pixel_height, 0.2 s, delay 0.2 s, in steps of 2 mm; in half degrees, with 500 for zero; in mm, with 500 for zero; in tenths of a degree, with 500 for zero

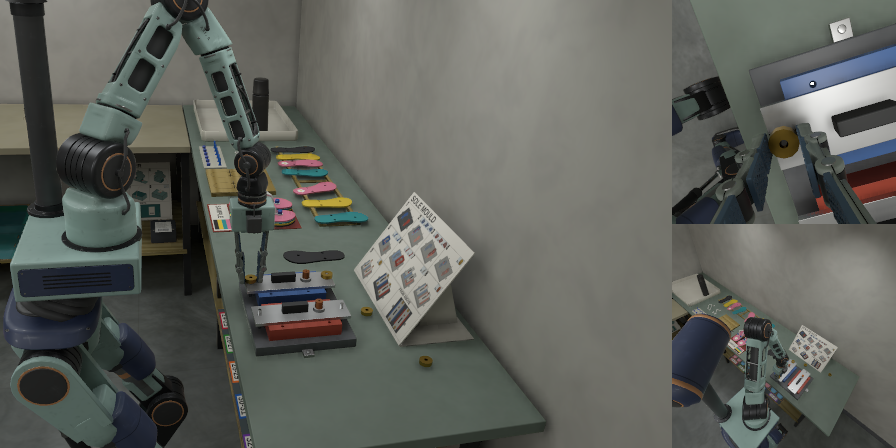R -143 739 1313, 1 100 0, 97 -1 23, 28. Base. Camera 1559, 3 41 91, 100 -8 0

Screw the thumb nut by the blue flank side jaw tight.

R250273410499442500515 B500500500
